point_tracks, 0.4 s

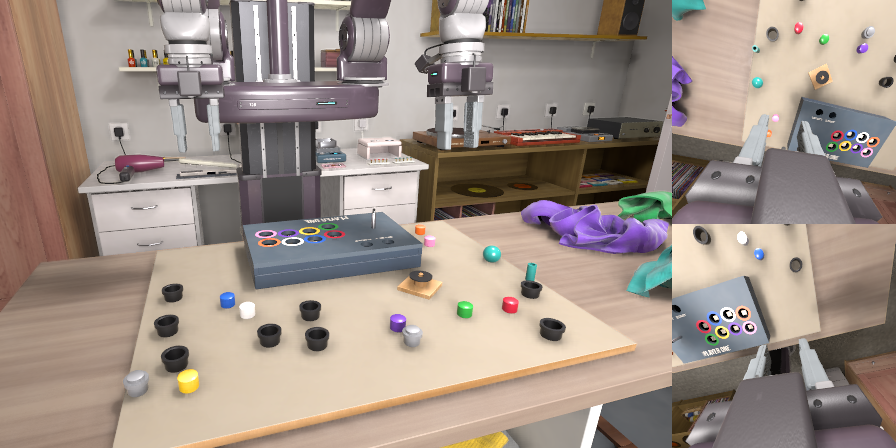R -227 -134 711, 0 94 35, -98 8 -19, 42. L 206 -140 725, 3 97 26, -94 12 -32, 43. Base. Camera 353, 0 -94 -34
0: (189.5, 65.6, 0.670)
1: (217.5, 141.8, 0.717)
2: (178.7, 143.3, 0.705)
10: (459.7, 64.8, 0.693)
11: (440.7, 141.1, 0.715)
12: (472.3, 139.0, 0.734)
base: (0.000, 0.000, 0.000)

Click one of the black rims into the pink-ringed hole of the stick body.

0: (163.7, 69.7, 0.607)
1: (195.8, 153.3, 0.653)
2: (153.2, 154.5, 0.644)
10: (510.1, 71.5, 0.637)
11: (494.0, 154.6, 0.647)
12: (525.7, 151.5, 0.670)
